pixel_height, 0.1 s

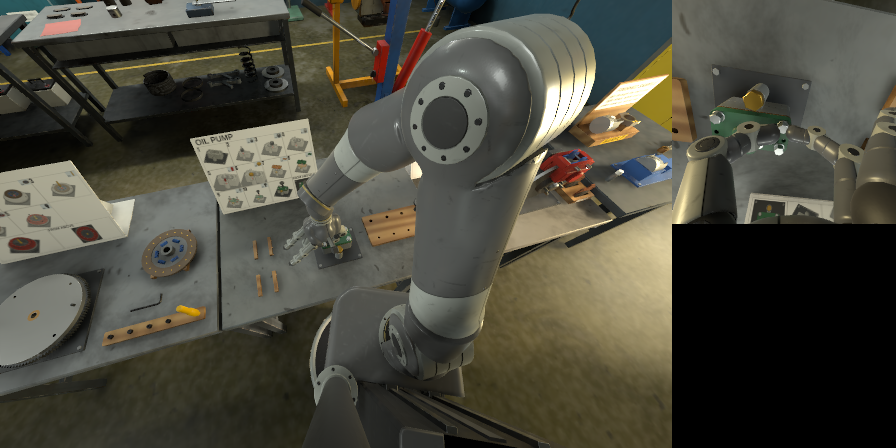R -41 710 331, 0 100 0, -93 0 -37, 6, tips 0 -17 158, 30 122 159, 0 13 161, -30 124 157. Base. Head 8 60. Camera 791, 0 87 50, 100 0 0

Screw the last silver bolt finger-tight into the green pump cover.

R323243081500505500494t500505497i500496503m500490494r500493506 B500500500 E500500
